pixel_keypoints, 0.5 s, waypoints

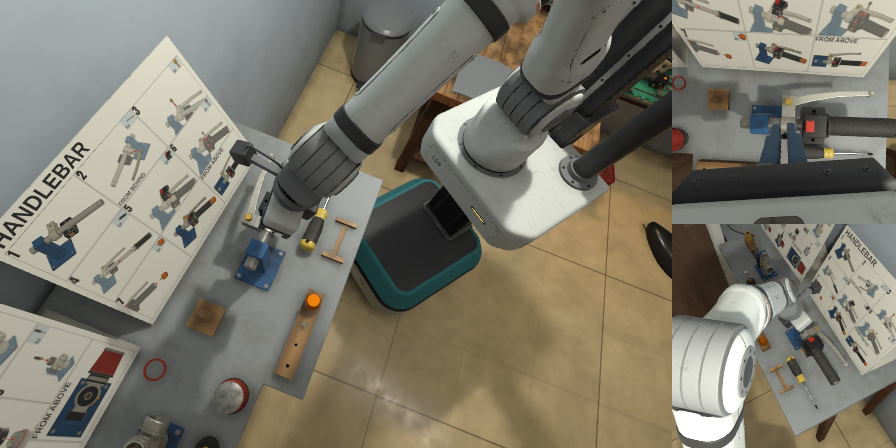R -114 -15 617, -45 27 85, 23 -88 40, 8. Camera 745, 13 -38 -92

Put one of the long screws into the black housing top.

R448407552424451549429437543
